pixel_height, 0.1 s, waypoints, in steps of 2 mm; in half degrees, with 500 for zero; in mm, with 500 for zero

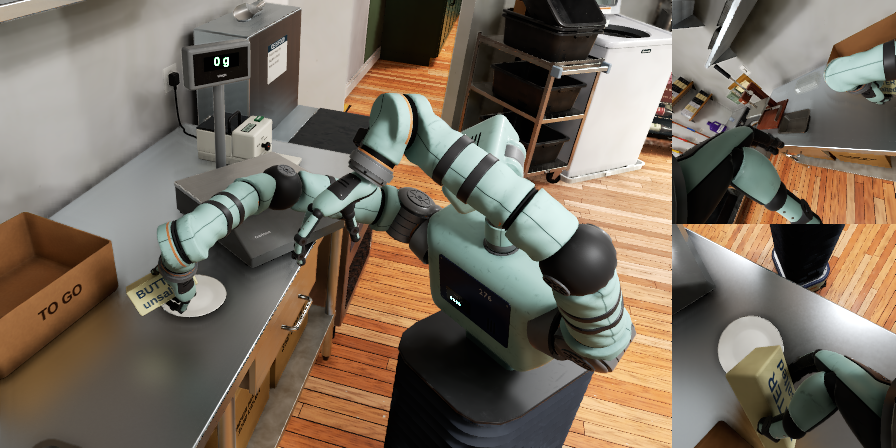R -275 698 861, -68 48 56, 47 86 -17, 52, tips 12 9 104, 18 72 105, 4 73 105. L 23 460 680, 0 100 0, 82 0 57, 81, tips 13 10 103, 18 -89 104, 3 -90 105. Camera 1701, 4 53 85, 100 -8 0

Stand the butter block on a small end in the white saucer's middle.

R166281504512488495485t501512499i500491500m500495499 L327244620500500500500
